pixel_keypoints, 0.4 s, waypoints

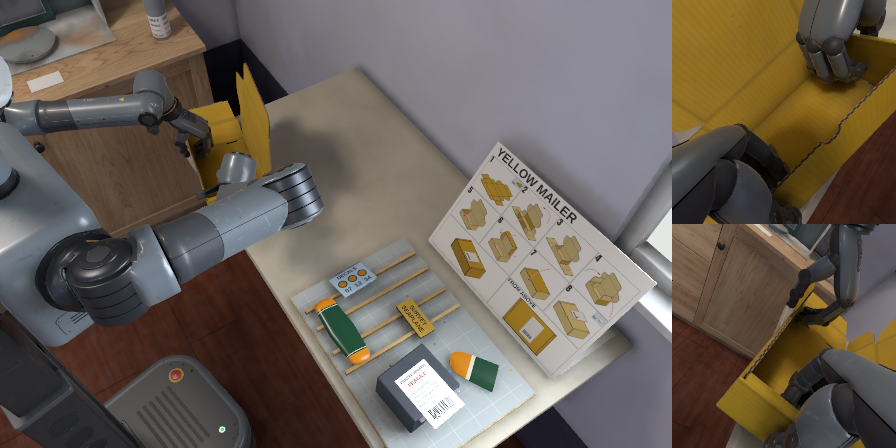R -257 -60 1447, 4 64 77, -38 -71 60, 3, tips 16 27 125, 24 46 114, 6 47 112, -13 46 108. L -374 -186 1517, -23 60 77, -95 2 -30, 13, tips 16 -31 123, 25 -62 123, 6 -60 123, -13 -56 119. Base. Camera 2019, 0 -59 -81

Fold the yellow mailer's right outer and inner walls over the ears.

R391420505399472509398465505t505534488i499494497m500494497r501495498 L354313474342366474364366478t500510501i501489501m500488501r498483501 B500500500
